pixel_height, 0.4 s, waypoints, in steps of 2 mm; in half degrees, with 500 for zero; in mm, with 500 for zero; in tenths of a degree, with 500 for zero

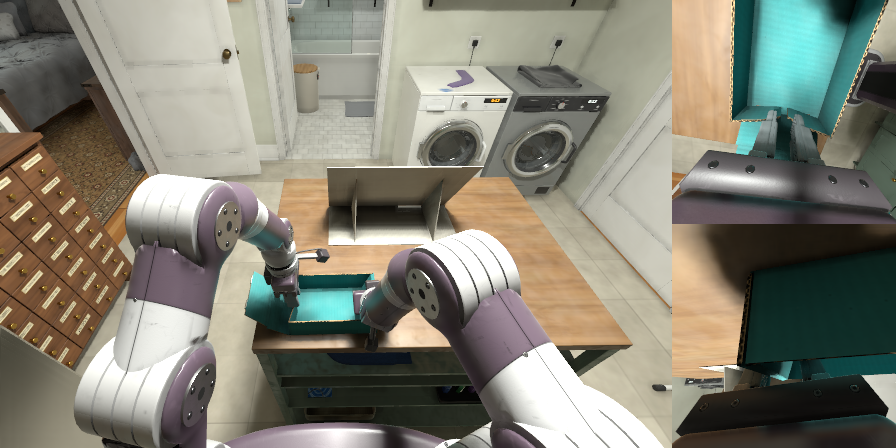R 91 675 435, 4 77 64, -100 7 -3, 37. L -105 641 410, 7 100 1, 3 1 -100, 22. Base. Camera 1567, 0 69 72, 100 0 0

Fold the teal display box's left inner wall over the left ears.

R373295446499501500463 L293297461500500500502 B500500500
